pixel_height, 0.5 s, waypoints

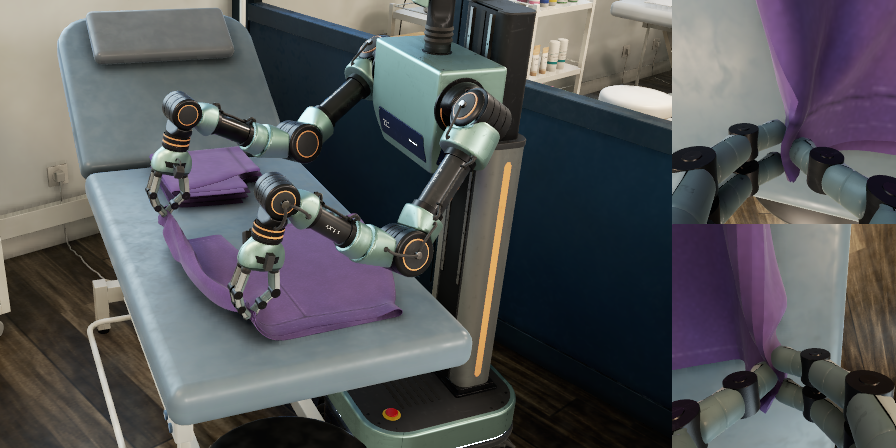R -351 806 1724, -19 98 -9, -89 -21 -41, 0, tips 0 -12 145, 12 0 145, -12 1 145. L -124 839 1366, -21 97 -9, 88 23 41, 1, tips 0 12 145, 12 -7 148, -12 -6 147. Base. Camera 913, 2 43 90, 100 -5 0

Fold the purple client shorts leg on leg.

R166203119500500501500t500530482i500479488m500479488 L262293100496500509499t500469481i500527484m500526485 B500500500
